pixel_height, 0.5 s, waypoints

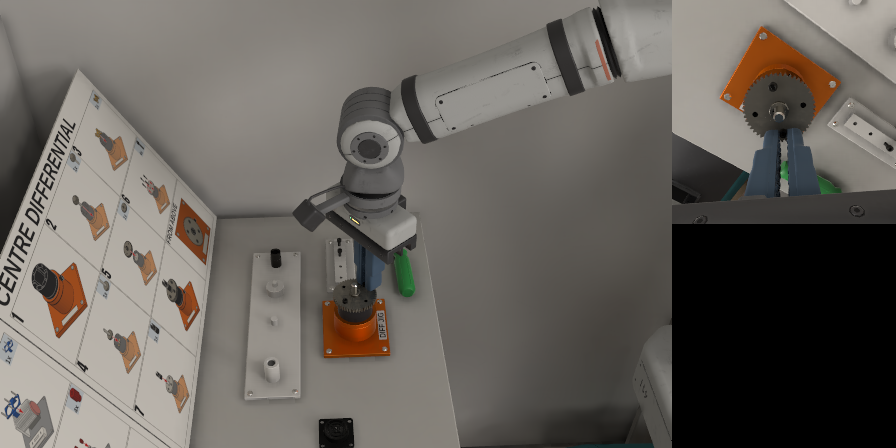R 28 716 728, -1 100 0, -65 0 76, 5. Base. Camera 794, -1 65 76, 100 2 0

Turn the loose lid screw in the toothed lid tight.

R369278078499592500510 B500500500
